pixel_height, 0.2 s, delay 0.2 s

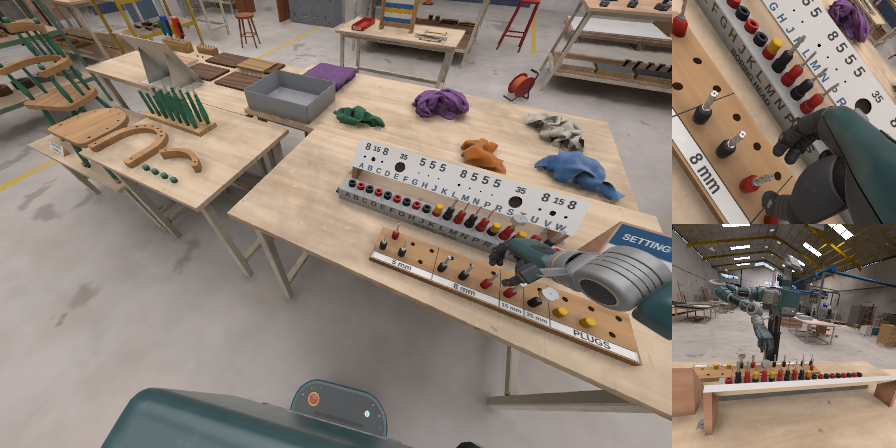R 389 508 251, 1 100 1, 1 -1 100, 35, tips 15 22 125, 24 72 125, 7 72 125, -10 40 66, -21 39 59. Base. Camera 614, 0 79 61, 100 0 0

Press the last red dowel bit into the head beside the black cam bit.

R489279051500500500483t500509500i499491500m500491500r500500500l501500499 B500500500
